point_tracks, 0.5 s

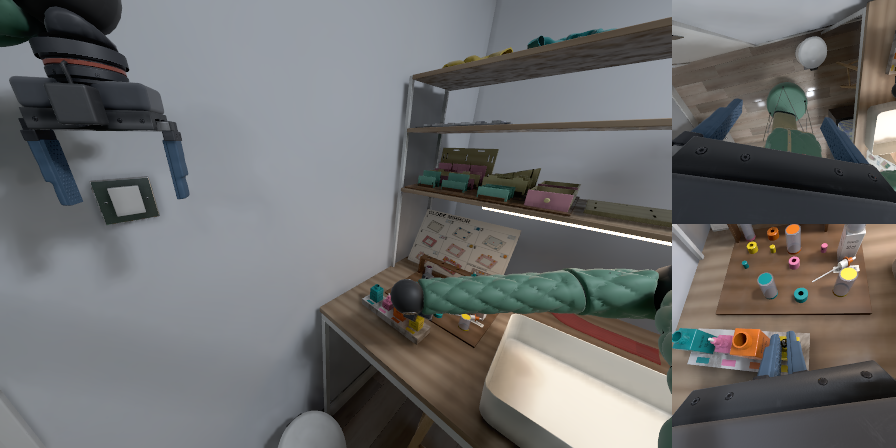R 273 284 743, 42 46 78, 81 21 -55, 9. L -268 -42 290, 0 94 35, 96 -9 26, 110. Base. Camera 627, 0 -94 -35
0: (411.8, 302.0, 0.649)
1: (412.7, 306.8, 0.751)
2: (421.7, 310.6, 0.735)
10: (92.2, 83.4, 0.247)
11: (184.4, 188.0, 0.306)
12: (63.3, 193.7, 0.273)
base: (0.000, 0.000, 0.000)

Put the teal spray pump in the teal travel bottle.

0: (414.9, 296.7, 0.666)
1: (413.3, 301.2, 0.772)
2: (426.6, 306.5, 0.747)
10: (92.2, 83.7, 0.248)
11: (184.5, 188.0, 0.307)
12: (63.5, 193.9, 0.273)
